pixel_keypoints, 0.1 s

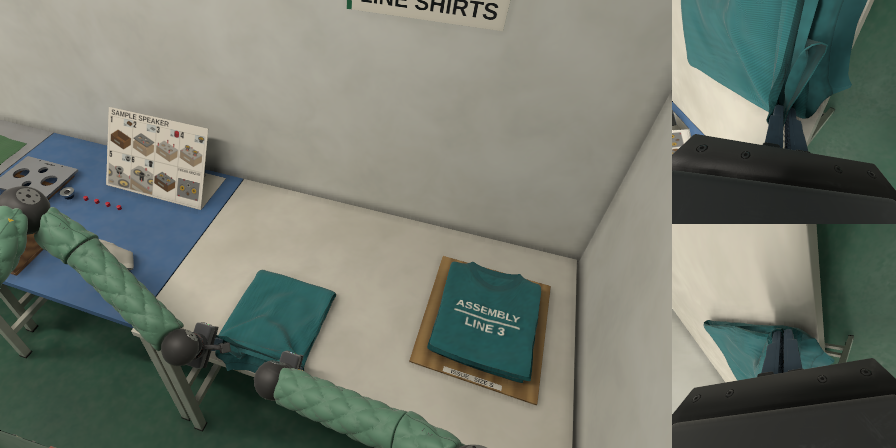R -106 400 1348, 19 19 96, -27 95 -13, 3. L -338 339 1409, 20 19 96, -27 95 -13, 5. Base. Camera 2059, 0 -70 -72

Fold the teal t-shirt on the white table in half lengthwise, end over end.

R447725500461713500459722501 L361680500381681500382673499 B500500500
